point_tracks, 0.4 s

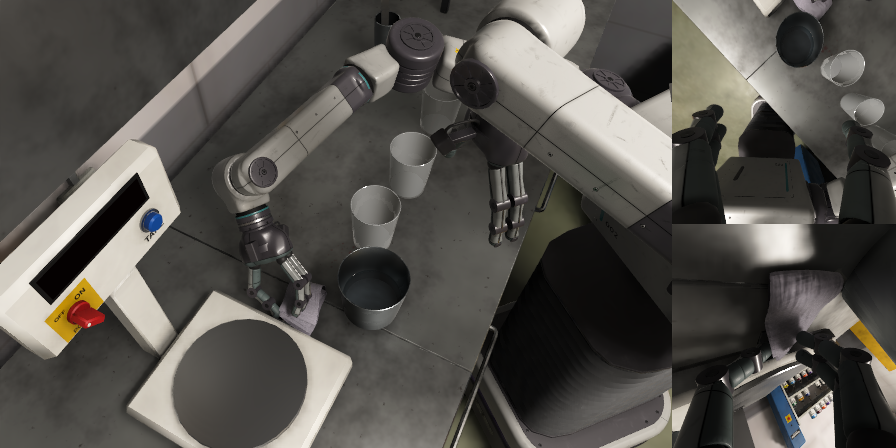R -86 143 901, 31 93 17, 90 -23 -38, 25, tips 0 -21 145, 12 21 147, -12 20 147. L 182 -46 679, 0 57 82, -34 -77 54, 126, tips 0 75 145, 12 -74 147, -12 -74 147. Camera 854, 0 -57 -82
0: (262.0, 241.6, 0.881)
1: (274.2, 308.4, 0.910)
2: (296.8, 303.9, 0.893)
3: (0.000, -0.021, 0.145)
4: (0.012, 0.021, 0.147)
5: (-0.012, 0.020, 0.147)
10: (498.2, 120.3, 0.581)
11: (449.1, 148.7, 0.719)
12: (503.4, 231.8, 0.640)
13: (0.000, 0.075, 0.145)
14: (0.012, -0.074, 0.147)
15: (-0.012, -0.074, 0.147)

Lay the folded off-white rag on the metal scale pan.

0: (257.3, 242.0, 0.883)
1: (274.6, 308.0, 0.909)
2: (292.5, 303.4, 0.896)
3: (0.000, -0.018, 0.145)
4: (0.012, 0.018, 0.147)
5: (-0.012, 0.017, 0.147)
10: (498.3, 120.2, 0.581)
11: (449.2, 148.7, 0.719)
12: (503.6, 231.8, 0.640)
